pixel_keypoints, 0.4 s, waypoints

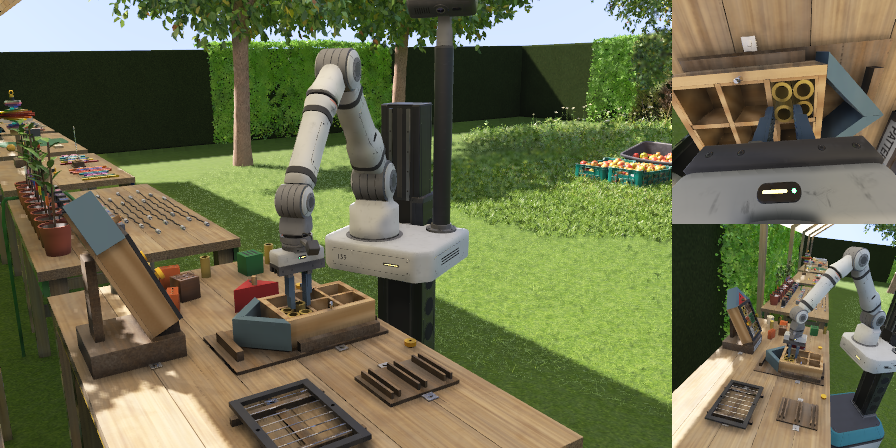R -81 168 1372, 3 97 25, -86 15 -49, 26. Base. Camera 594, -2 -97 -25

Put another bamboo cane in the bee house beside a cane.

R460535500474609502451617498 B500500500
